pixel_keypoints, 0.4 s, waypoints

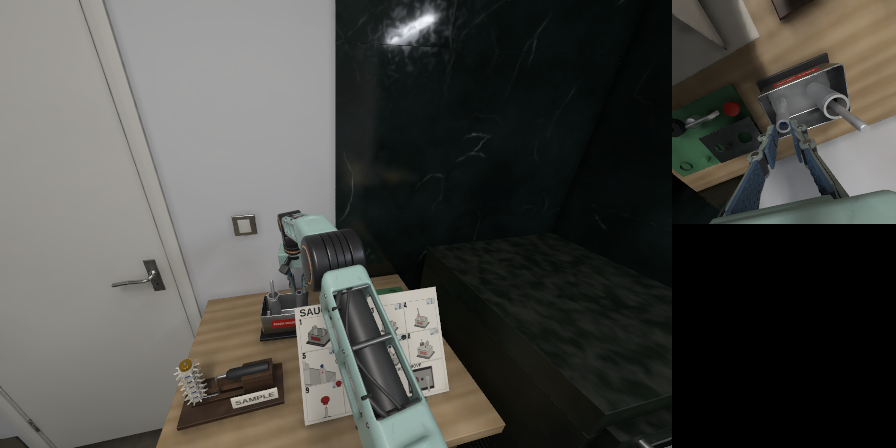R -133 225 890, 0 82 57, -100 2 -3, 23. Base. Camera 754, 0 -90 -43

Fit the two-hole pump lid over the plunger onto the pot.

R467545502477582502461582502 B499499500
